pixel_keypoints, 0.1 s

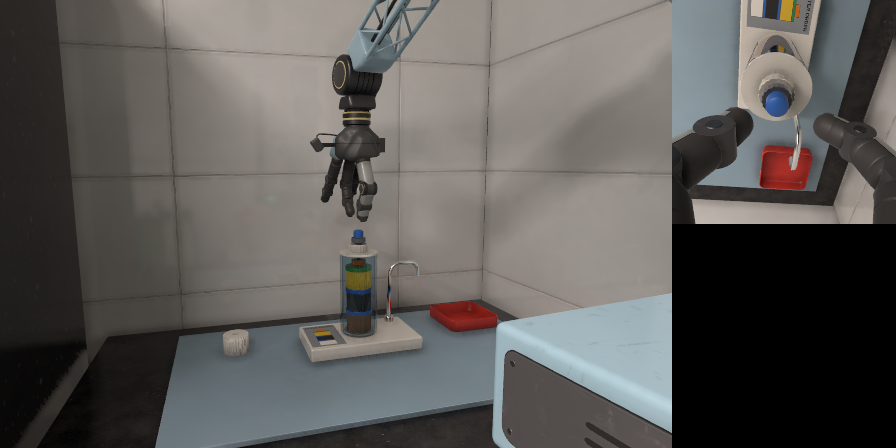R 44 -34 963, 0 98 18, -34 -17 93, 46, tips 0 -36 176, 30 124 158, 0 33 178, -30 124 158. Camera 415, -1 -99 -13

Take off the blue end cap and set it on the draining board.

R519393500525478503514472497t500500501i500502498m500500500r500502498
